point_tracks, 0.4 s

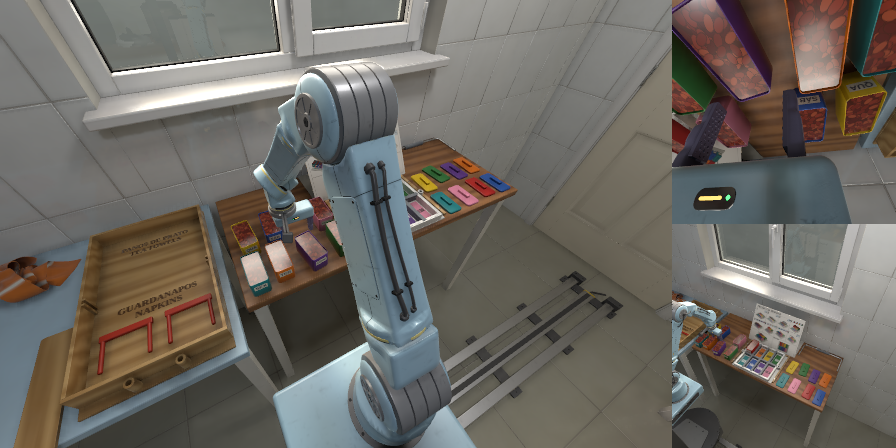R -137 28 733, 0 70 72, -89 33 -32, 64. Base. Camera 661, 0 -69 -72
0: (280.2, 200.6, 0.647)
1: (300.4, 227.8, 0.746)
2: (272.1, 237.9, 0.719)
base: (0.000, 0.000, 0.000)

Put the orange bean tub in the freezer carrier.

0: (258.0, 218.8, 0.618)
1: (282.1, 244.7, 0.717)
2: (251.9, 255.9, 0.690)
